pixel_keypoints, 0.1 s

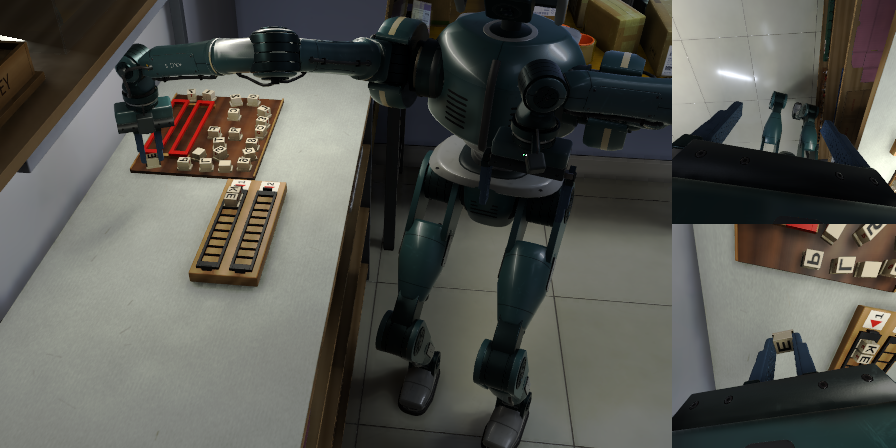R -384 -144 1576, 0 79 62, 96 -17 21, 24. L 294 -31 1198, 1 79 62, -92 -24 32, 110. Base. Camera 1790, -1 -79 -62

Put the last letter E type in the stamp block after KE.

R307320500309397501324395499 L694373500 B475491560
